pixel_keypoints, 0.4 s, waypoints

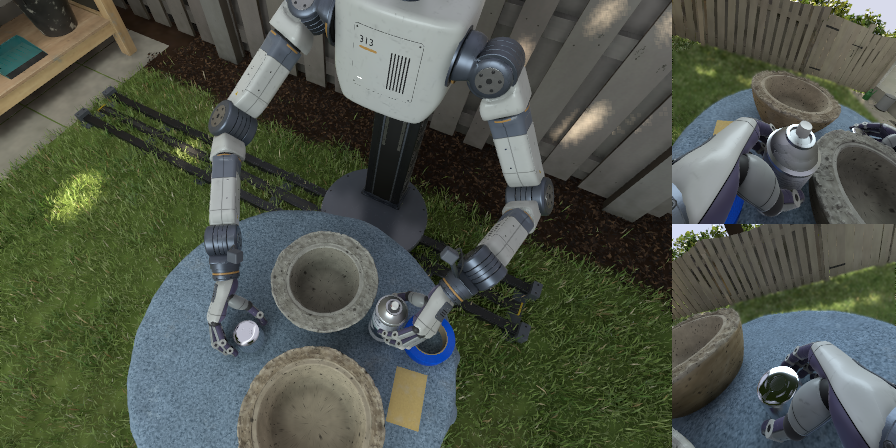R -199 251 841, 59 76 28, -66 65 -38, 74, tips 15 2 124, 21 91 125, 4 91 125, -12 91 122, -28 91 108. L 110 200 803, -79 16 59, 19 -85 48, 57, tips 15 -10 124, 21 -81 125, 4 -83 126, -12 -82 122, -28 -78 109. Base. Camera 898, 1 -49 -87

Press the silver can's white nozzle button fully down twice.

R365591460419624464384677459t500498500i500503500m500503500r500503500l500504498 L603636500552617495548658504t501455488i499521496m501521495r500506500l500500500 B500500500
